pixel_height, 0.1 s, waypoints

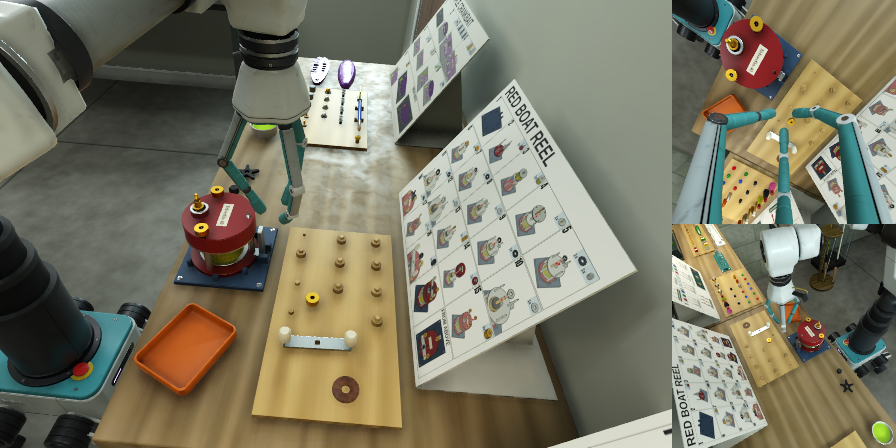R -59 368 428, 0 100 1, 100 0 3, 29, tips 0 -21 199, 18 11 199, -18 10 199. Base. Camera 530, 4 68 73, 100 -6 0

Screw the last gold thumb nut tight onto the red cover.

R306246125499429500501t500499500i500500499m500500500 B500500500
